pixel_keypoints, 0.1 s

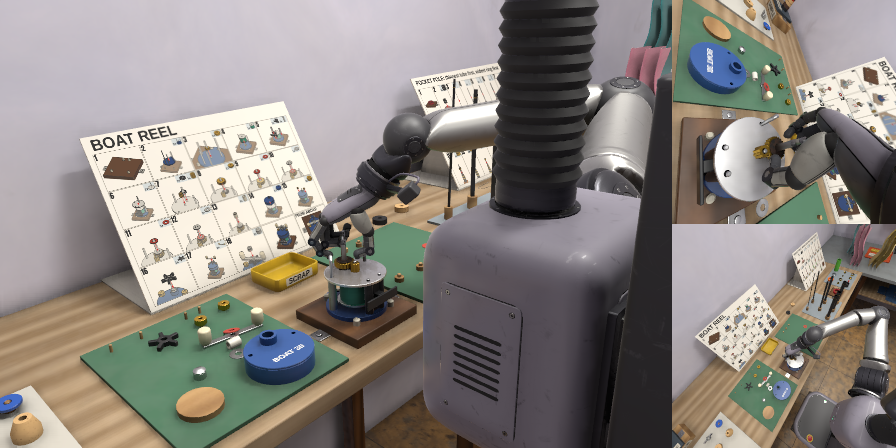R 11 53 852, 5 94 35, -100 2 9, 17, tips 14 18 91, 14 61 91, 5 36 63, -9 34 56. Base. Camera 429, -5 -94 -35

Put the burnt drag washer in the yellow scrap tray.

R503438501518553501496554500t500500500i499500501m501500500r500500500 B500500500
